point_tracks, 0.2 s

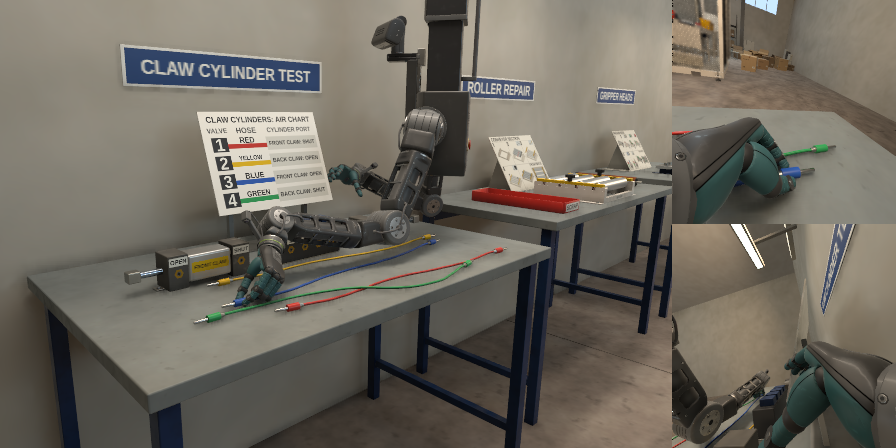R 42 -135 1767, 11 60 -80, -71 -51 -48, 96, tips 15 -12 123, 21 106 124, 4 106 125, -13 107 122. L -201 163 1122, -56 78 -28, -63 -18 76, 3, tips 16 -33 125, 16 -60 126, 6 -43 74, -10 -40 66. Base. Camera 413, 1 -98 -21
0: (343.1, 165.9, 1.862)
1: (358.9, 192.8, 1.794)
2: (335.2, 174.2, 1.739)
3: (0.015, -0.012, 0.123)
4: (0.021, 0.106, 0.124)
5: (0.004, 0.106, 0.125)
6: (-0.013, 0.107, 0.122)
10: (275.7, 254.2, 1.156)
11: (240.3, 296.3, 1.131)
12: (245.6, 299.4, 1.113)
13: (0.016, -0.033, 0.125)
14: (0.016, -0.060, 0.126)
15: (0.006, -0.043, 0.074)
16: (-0.010, -0.040, 0.066)
base: (0.000, 0.000, 0.000)

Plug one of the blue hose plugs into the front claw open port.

0: (343.1, 165.9, 1.862)
1: (358.9, 192.7, 1.794)
2: (335.2, 174.2, 1.739)
10: (275.7, 254.4, 1.156)
11: (240.7, 296.7, 1.130)
12: (245.3, 299.4, 1.114)
13: (0.017, -0.051, 0.118)
14: (0.019, -0.043, 0.119)
15: (0.006, -0.043, 0.071)
16: (-0.010, -0.040, 0.063)
